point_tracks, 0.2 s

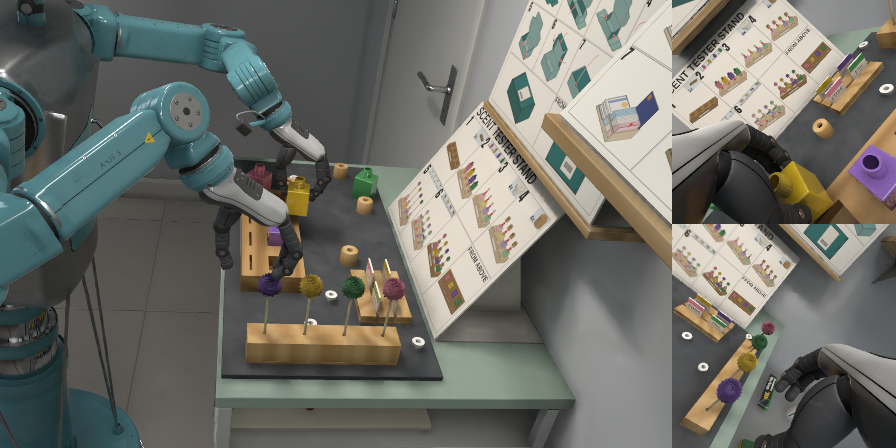R -107 50 865, -14 84 52, 99 13 4, 50, tips 15 15 124, 24 79 125, 6 80 125. L -68 -63 1262, -13 85 52, -99 -12 -5, 35, tips 16 -20 124, 25 -70 125, 6 -70 125. Base. Camera 715, 13 -85 -52
0: (259.0, 180.5, 0.803)
1: (224.9, 258.6, 0.864)
2: (278.7, 265.6, 0.867)
3: (0.015, 0.015, 0.124)
4: (0.024, 0.079, 0.125)
5: (0.006, 0.080, 0.125)
10: (305.7, 130.8, 1.199)
11: (284.4, 187.6, 1.260)
12: (313.4, 191.2, 1.263)
13: (0.016, -0.020, 0.124)
14: (0.025, -0.070, 0.125)
15: (0.006, -0.070, 0.125)
base: (0.000, 0.000, 0.000)

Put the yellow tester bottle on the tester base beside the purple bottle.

0: (259.0, 180.3, 0.803)
1: (224.9, 258.5, 0.864)
2: (278.8, 265.5, 0.867)
3: (0.015, 0.014, 0.124)
4: (0.024, 0.078, 0.125)
10: (289.4, 128.5, 1.191)
11: (272.0, 186.7, 1.250)
12: (293.6, 188.3, 1.257)
13: (0.019, -0.054, 0.113)
14: (0.022, -0.052, 0.120)
15: (0.006, -0.054, 0.120)
